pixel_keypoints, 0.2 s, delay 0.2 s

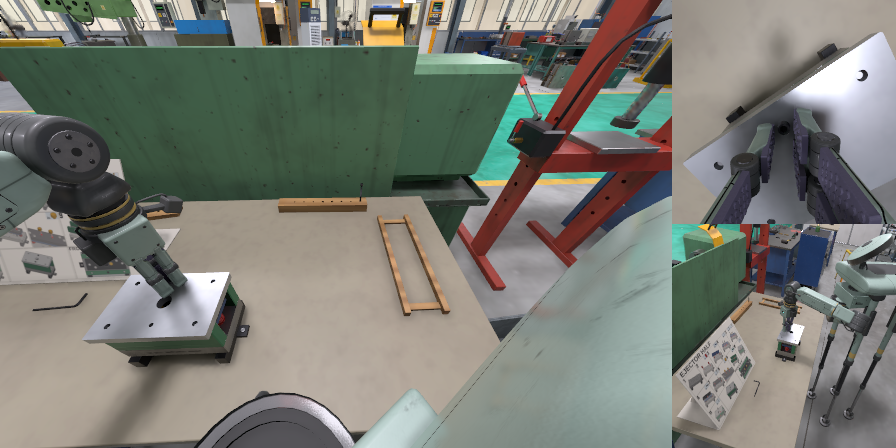R -307 101 406, 0 74 67, 84 37 -40, 15. Base. Camera 503, 0 -74 -67

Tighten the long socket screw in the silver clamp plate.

R292511499323585470344577528 B500500500
